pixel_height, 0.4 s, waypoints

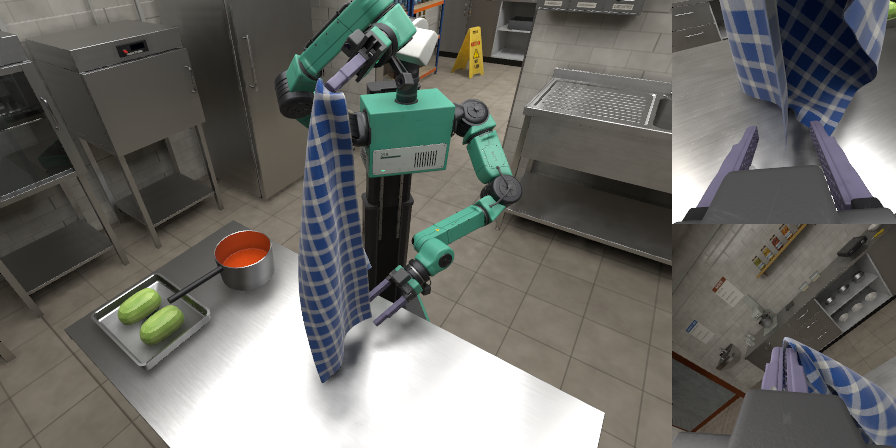R -16 195 605, -52 17 -83, -47 75 46, 2. L 57 779 634, -78 44 -43, -48 0 87, 56. Camera 831, -3 61 79, 100 4 0

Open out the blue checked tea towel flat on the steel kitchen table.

R330086636500500500498 L370311052500500500444
